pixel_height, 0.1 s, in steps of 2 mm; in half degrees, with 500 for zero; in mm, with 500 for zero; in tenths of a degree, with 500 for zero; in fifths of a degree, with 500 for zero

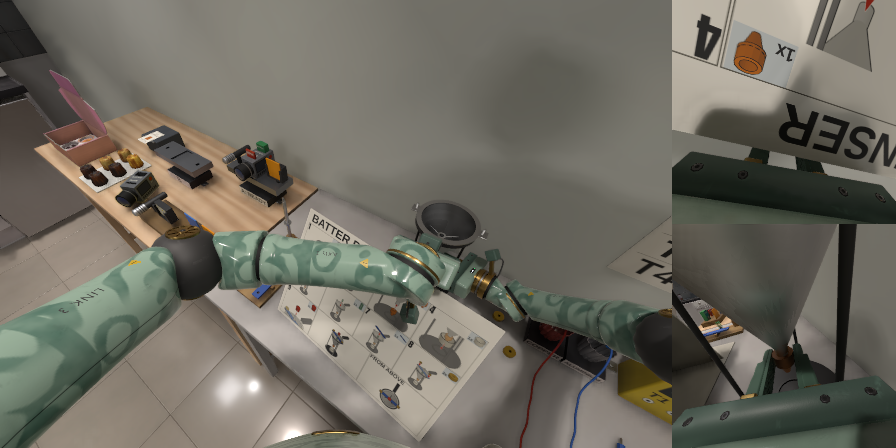R 260 601 438, -69 18 71, 72 -1 70, 25. L 188 444 330, 44 65 62, -83 3 56, 28. Base. Head 0 47. Camera 1536, 0 73 68, 100 0 0

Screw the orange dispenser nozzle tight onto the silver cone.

R431256468500508500497 L428253546 B500500500
